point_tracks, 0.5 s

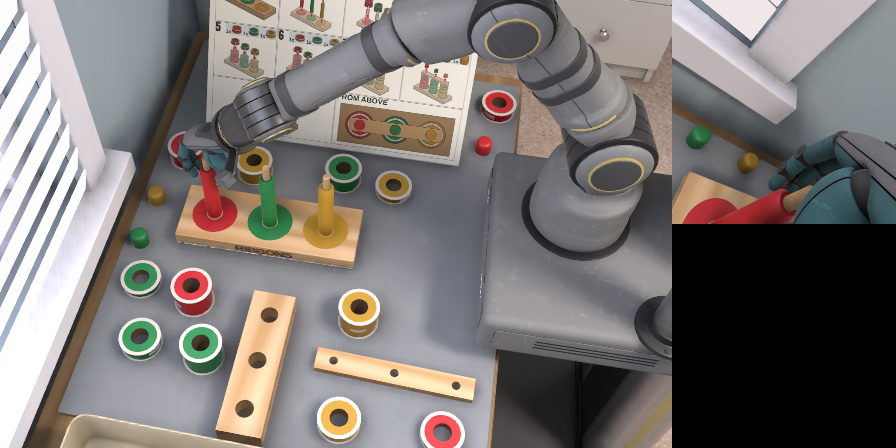R -181 -71 1198, -1 57 82, -83 -46 31, 30, tips 13 18 104, 20 60 105, 5 61 105. Base. Camera 1848, 2 -56 -83
0: (196.4, 116.4, 1.099)
1: (221.4, 181.0, 1.190)
2: (193.6, 165.5, 1.206)
3: (0.013, 0.018, 0.104)
4: (0.020, 0.060, 0.105)
5: (0.005, 0.061, 0.105)
base: (0.000, 0.000, 0.000)

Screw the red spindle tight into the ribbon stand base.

0: (196.4, 114.8, 1.099)
1: (223.9, 175.3, 1.194)
2: (190.2, 168.5, 1.201)
3: (0.012, 0.017, 0.104)
